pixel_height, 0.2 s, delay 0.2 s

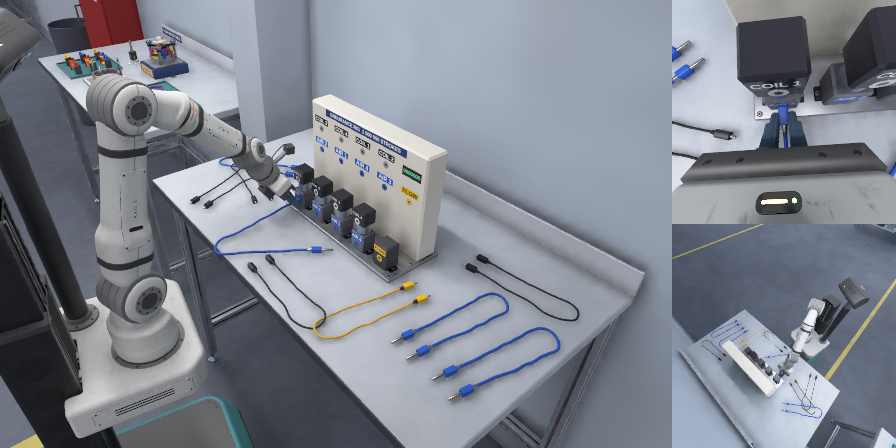R -123 770 1185, 42 84 33, 61 0 -79, 13. Base. Camera 811, 0 58 81, 100 0 0

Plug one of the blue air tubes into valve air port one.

R291200042500500500516 B500500500
